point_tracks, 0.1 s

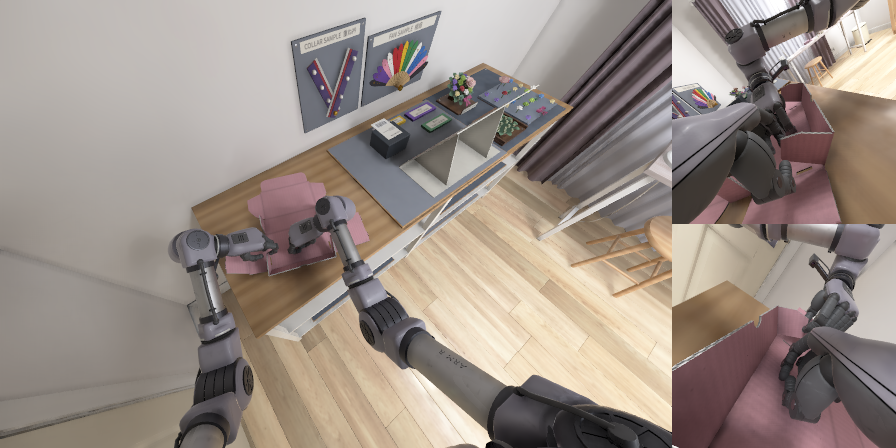R -125 90 765, -25 53 81, -91 16 -38, 0, tips 11 45 103, 21 49 107, 5 44 64, -12 42 57, -28 40 52. L -218 97 710, 23 41 88, -87 50 0, 8, tips 15 -31 108, 22 -63 110, 5 -44 79, -11 -40 66, -27 -38 59. Base. Camera 1490, 0 -49 -87
0: (302.9, 231.7, 0.668)
1: (301.2, 248.8, 0.769)
2: (295.5, 250.0, 0.761)
3: (0.011, 0.045, 0.103)
4: (0.021, 0.049, 0.107)
5: (0.005, 0.044, 0.064)
6: (-0.012, 0.042, 0.057)
7: (-0.028, 0.040, 0.052)
10: (243.9, 240.6, 0.604)
11: (262.5, 255.7, 0.710)
12: (270.1, 251.3, 0.710)
13: (0.015, -0.031, 0.108)
14: (0.022, -0.063, 0.110)
15: (0.005, -0.044, 0.079)
16: (-0.011, -0.040, 0.066)
17: (-0.027, -0.038, 0.059)
base: (0.000, 0.000, 0.000)

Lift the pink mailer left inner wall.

0: (302.4, 230.3, 0.654)
1: (300.2, 248.7, 0.753)
2: (294.4, 249.9, 0.745)
3: (0.013, 0.038, 0.106)
4: (0.022, 0.052, 0.109)
5: (0.005, 0.044, 0.067)
6: (-0.012, 0.041, 0.060)
7: (-0.028, 0.039, 0.054)
10: (238.7, 235.8, 0.570)
11: (259.2, 252.4, 0.676)
12: (266.9, 247.9, 0.676)
14: (0.022, -0.062, 0.110)
